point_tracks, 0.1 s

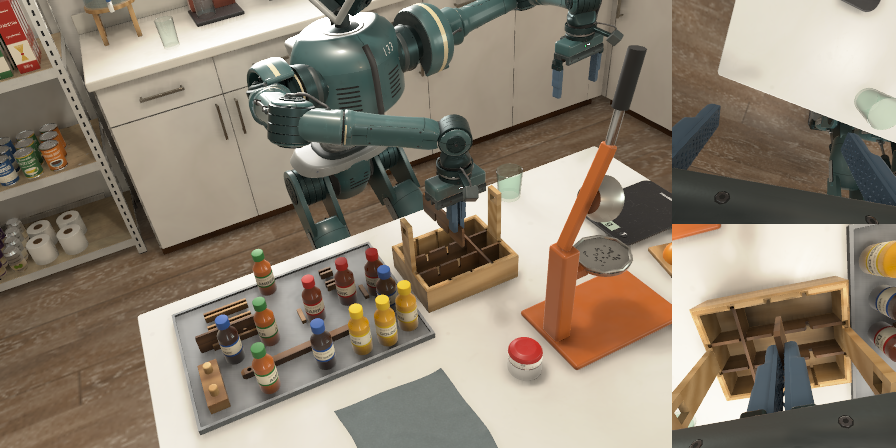R 246 1 1240, 14 78 61, -90 35 -24, 4. L 583 -341 1482, 15 78 61, -85 41 -32, 110. Base. Camera 1720, -15 -78 -61
0: (454.0, 174.5, 1.167)
1: (460.4, 221.3, 1.243)
2: (450.5, 225.4, 1.237)
10: (578.8, 35.6, 1.410)
11: (554.7, 92.5, 1.462)
12: (593.5, 74.3, 1.503)
base: (0.000, 0.000, 0.000)

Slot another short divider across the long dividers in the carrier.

0: (460.1, 191.8, 1.196)
1: (465.8, 237.2, 1.270)
2: (457.4, 240.4, 1.266)
